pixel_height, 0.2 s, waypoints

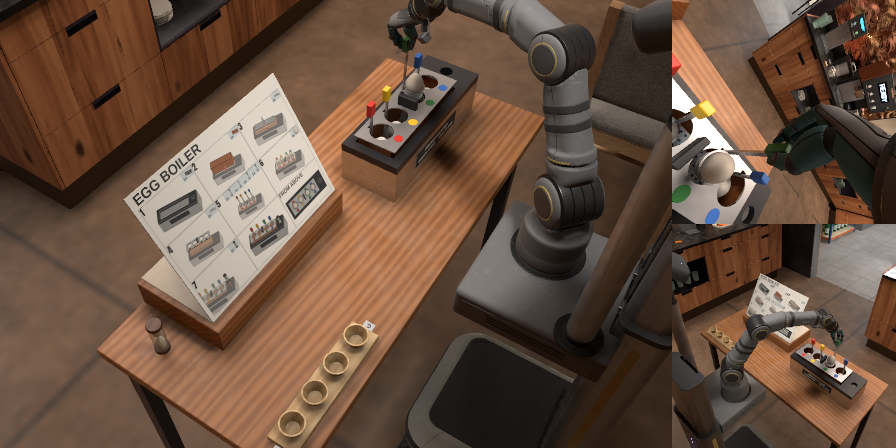R 153 904 1296, 21 95 22, -84 6 54, 9, tips 13 27 105, 18 49 105, 3 49 105. Base. Camera 1180, 0 77 64, 100 1 0

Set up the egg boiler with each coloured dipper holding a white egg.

R404046268500499499491t500514496i499492497m500496498 B500500500
